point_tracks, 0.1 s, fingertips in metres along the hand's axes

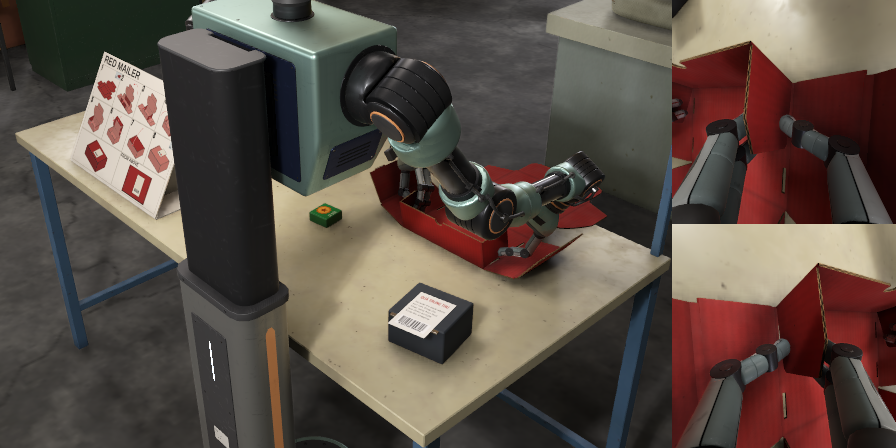R 351 56 1832, -57 65 50, -59 -75 31, 0, tips 0 -2 141, 12 13 148, -12 9 147. L 184 -40 1992, 4 100 -9, -57 10 81, 0, tips 0 3 141, 12 -12 147, -12 -6 147. Base. Camera 1048, -3 -85 -52
0: (540.0, 211.9, 1.772)
1: (504.1, 253.0, 1.828)
2: (498.0, 245.8, 1.835)
3 thumb: (0.000, -0.002, 0.141)
4 index: (0.012, 0.013, 0.148)
5 middle: (-0.012, 0.009, 0.147)
10: (412.2, 153.9, 2.003)
11: (412.0, 206.0, 2.000)
12: (417.7, 205.0, 1.984)
13 thumb: (0.000, 0.003, 0.141)
14 index: (0.012, -0.012, 0.147)
15 middle: (-0.012, -0.006, 0.147)
base: (0.000, 0.000, 0.000)

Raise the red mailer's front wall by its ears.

0: (540.8, 215.5, 1.781)
1: (504.6, 257.0, 1.834)
2: (498.4, 249.9, 1.840)
3 thumb: (0.000, 0.013, 0.135)
4 index: (0.012, -0.019, 0.130)
5 middle: (-0.012, -0.014, 0.135)
10: (413.8, 157.5, 2.011)
11: (411.7, 209.3, 2.007)
12: (417.3, 208.5, 1.991)
13 thumb: (0.000, -0.012, 0.134)
14 index: (0.012, 0.020, 0.128)
15 middle: (-0.012, 0.016, 0.134)
